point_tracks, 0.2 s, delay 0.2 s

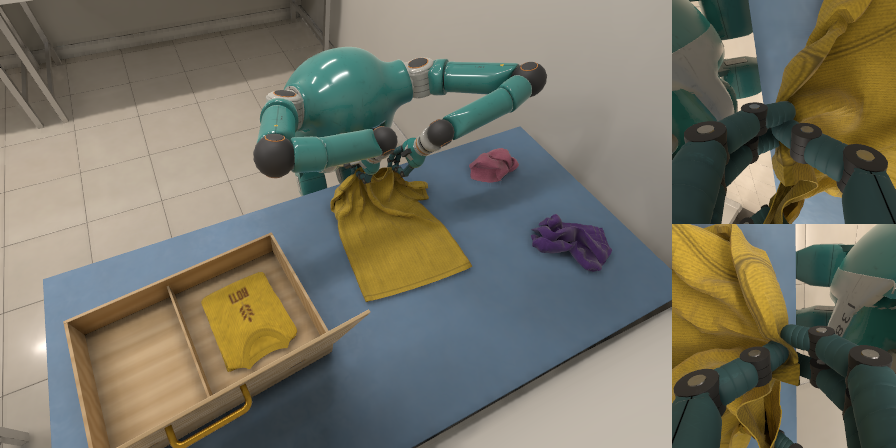R 69 -162 1212, -22 22 95, -38 -92 12, 0, tips 0 -5 142, 12 6 144, -12 7 145. L 190 -184 1259, -41 27 87, 28 95 -17, 0, tips 0 0 141, 12 0 143, -12 -8 146. Base. Camera 1030, 5 -57 -82
0: (368.8, 156.8, 1.098)
1: (358.3, 174.1, 1.211)
2: (355.8, 168.4, 1.214)
3: (0.000, -0.005, 0.142)
4: (0.012, 0.006, 0.144)
5: (-0.012, 0.007, 0.145)
10: (415.0, 150.4, 1.154)
11: (394.3, 169.3, 1.257)
12: (392.4, 163.7, 1.261)
13: (0.000, 0.000, 0.141)
14: (0.012, 0.000, 0.143)
15: (-0.012, -0.008, 0.146)
base: (0.000, 0.000, 0.000)

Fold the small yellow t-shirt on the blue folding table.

0: (363.5, 159.0, 1.121)
1: (353.7, 175.8, 1.233)
2: (351.3, 170.2, 1.236)
3: (0.000, 0.016, 0.129)
4: (0.012, -0.011, 0.136)
5: (-0.012, -0.012, 0.135)
10: (410.1, 146.1, 1.167)
11: (392.9, 164.7, 1.274)
12: (390.9, 159.1, 1.277)
13: (0.000, -0.017, 0.130)
14: (0.012, 0.013, 0.136)
15: (-0.012, 0.013, 0.135)
